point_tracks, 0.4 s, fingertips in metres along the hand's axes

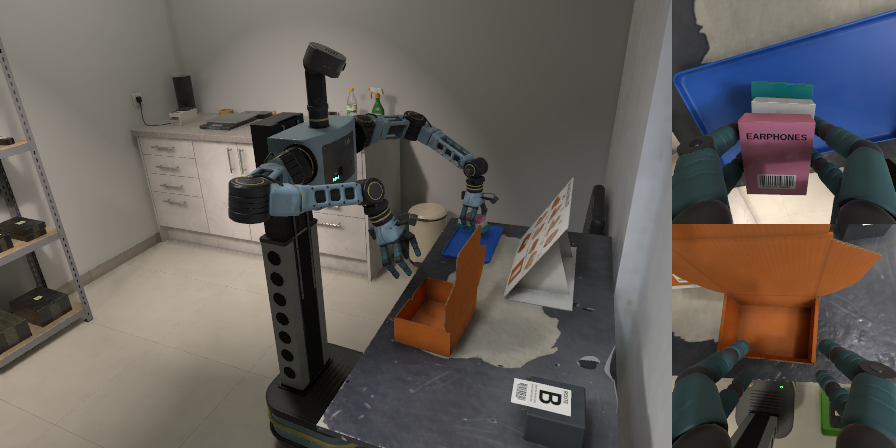R 186 101 1279, 49 82 28, -41 51 -76, 69, tips 18 -43 131, 19 43 131, -19 43 131, -19 -43 131. L 518 -1 1835, 7 91 41, -66 35 -66, 50, tips 19 29 130, 19 -37 131, -19 -38 131, -19 28 131. Base. Camera 856, -7 -91 -41
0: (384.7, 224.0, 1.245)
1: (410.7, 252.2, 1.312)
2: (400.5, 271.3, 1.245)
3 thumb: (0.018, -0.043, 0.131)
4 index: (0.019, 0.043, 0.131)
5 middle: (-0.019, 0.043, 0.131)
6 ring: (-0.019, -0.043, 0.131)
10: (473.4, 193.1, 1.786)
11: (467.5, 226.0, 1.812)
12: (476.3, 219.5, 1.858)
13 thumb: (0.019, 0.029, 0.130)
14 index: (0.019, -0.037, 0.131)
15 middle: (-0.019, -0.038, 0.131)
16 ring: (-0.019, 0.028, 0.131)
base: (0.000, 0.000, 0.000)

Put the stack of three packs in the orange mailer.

0: (384.8, 224.1, 1.244)
1: (410.8, 252.2, 1.312)
2: (400.6, 271.4, 1.245)
3 thumb: (0.018, -0.042, 0.131)
5 middle: (-0.019, 0.042, 0.131)
6 ring: (-0.019, -0.042, 0.130)
10: (467.9, 186.1, 1.701)
11: (460.2, 219.0, 1.741)
12: (472.9, 215.8, 1.759)
13 thumb: (0.019, 0.023, 0.129)
14 index: (0.019, -0.024, 0.129)
15 middle: (-0.019, -0.025, 0.129)
16 ring: (-0.019, 0.015, 0.127)
